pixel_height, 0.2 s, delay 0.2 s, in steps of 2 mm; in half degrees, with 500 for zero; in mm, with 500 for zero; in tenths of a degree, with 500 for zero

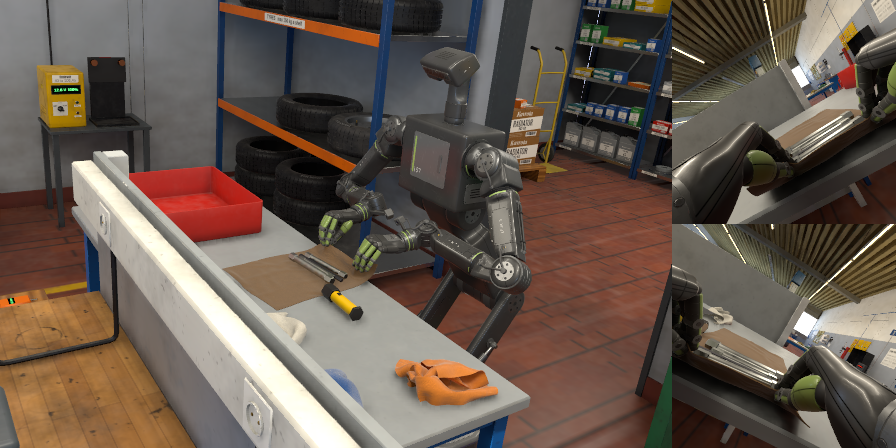R 39 777 1874, -42 78 -47, -67 -61 -41, 0, tips 14 41 126, 20 51 126, 4 50 126, -13 47 122, -27 49 109. L 127 782 1744, -60 78 -17, 67 61 42, 0, tips 15 -42 126, 21 -53 126, 4 -50 126, -13 -47 122, -28 -49 109. Base. Camera 1670, 3 36 93, 100 -8 0

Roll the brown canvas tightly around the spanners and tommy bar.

R323238454507500489501t503523491i500486494m501493496r500500500l500500500 L355260449507500489500t502476492i499516494m501506497r500500500l500500500 B500500500
